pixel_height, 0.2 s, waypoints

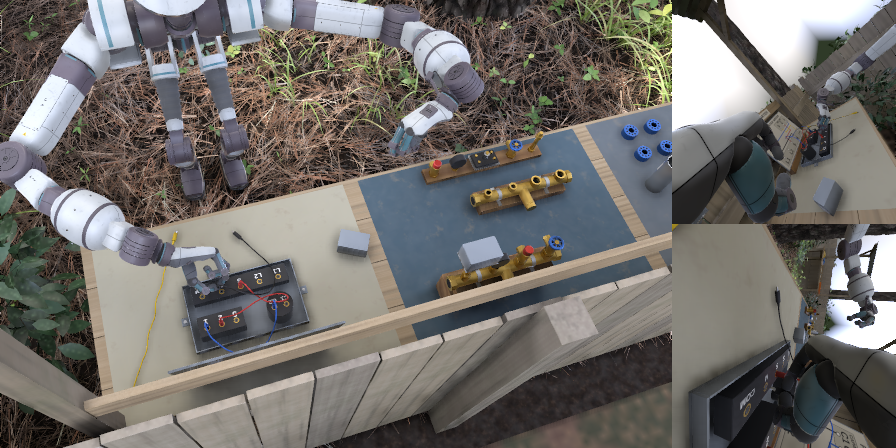R -219 1634 611, 56 53 -64, 74 4 67, 0, tips 25 43 134, 27 68 136, 9 56 79. L 266 1410 921, -27 87 -42, 67 49 57, 13, tips 24 -35 133, 26 -81 135, 8 -54 93. Base. Camera 1701, 6 89 45, 100 -6 0

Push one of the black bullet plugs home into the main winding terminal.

R220287067500500500501t500504498i501496497m500500501 L400154291500500500501t501500500i500500500m500500500 B500500500
